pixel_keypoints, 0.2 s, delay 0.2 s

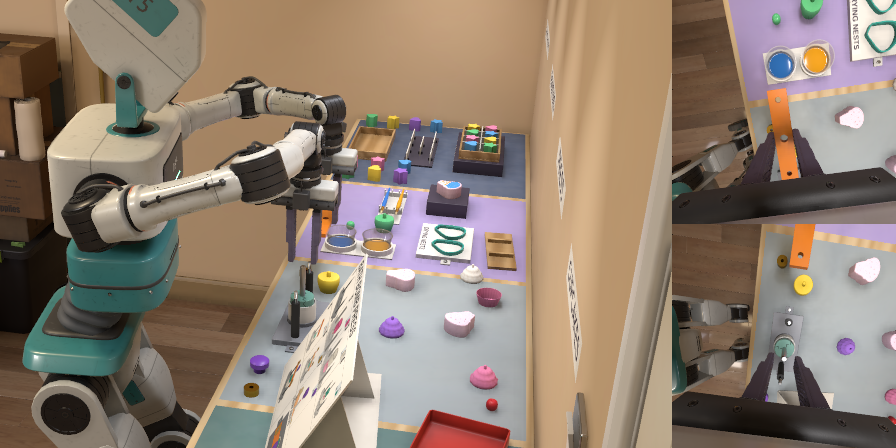R -68 66 1974, -4 91 41, 98 11 -15, 36. L -24 -16 2205, -3 91 42, 98 10 -15, 32. Base. Camera 1049, 4 -91 -42

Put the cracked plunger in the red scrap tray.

R468473501453550501480554501 L490416500493489501484487499 B500500500
